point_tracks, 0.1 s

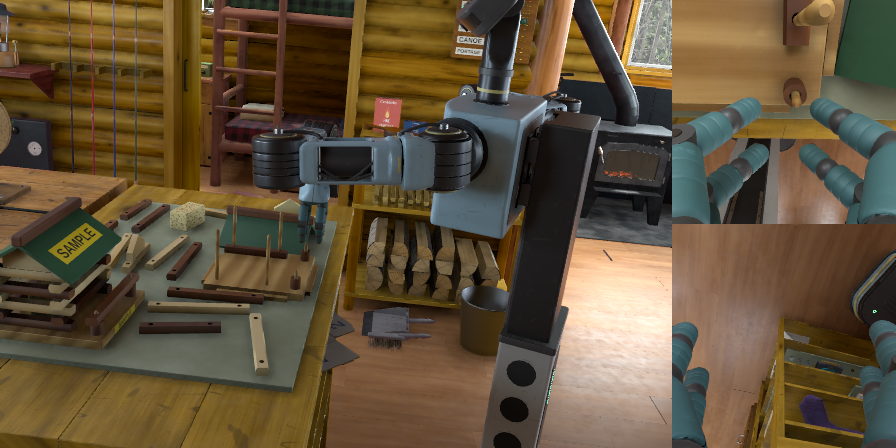R 384 -168 2038, -8 94 33, 19 34 -92, 112, tips 19 -66 131, 19 66 131, -19 66 131, -19 -66 131. L -54 22 1510, -8 94 34, 8 -33 94, 32, tips 19 25 131, 19 -23 131, -19 -19 129, -19 19 130. Base. Camera 629, 8 -94 -34
0: (467.9, 128.2, 1.998)
1: (454.3, 161.7, 2.099)
2: (470.4, 173.4, 1.977)
3: (0.019, -0.066, 0.131)
4: (0.019, 0.066, 0.131)
5: (-0.019, 0.066, 0.131)
6: (-0.019, -0.066, 0.131)
10: (314.7, 181.5, 1.470)
11: (312.2, 229.0, 1.535)
12: (309.5, 237.0, 1.486)
13: (0.019, 0.025, 0.131)
14: (0.019, -0.023, 0.131)
15: (-0.019, -0.019, 0.129)
16: (-0.019, 0.019, 0.130)
base: (0.000, 0.000, 0.000)

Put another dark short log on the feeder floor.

0: (467.9, 128.1, 1.998)
1: (454.3, 161.7, 2.098)
2: (470.3, 173.3, 1.977)
10: (302.2, 163.6, 1.415)
11: (300.1, 213.7, 1.479)
12: (297.7, 221.5, 1.430)
13: (0.019, 0.024, 0.131)
14: (0.019, -0.024, 0.130)
15: (-0.019, -0.024, 0.131)
16: (-0.019, 0.024, 0.131)
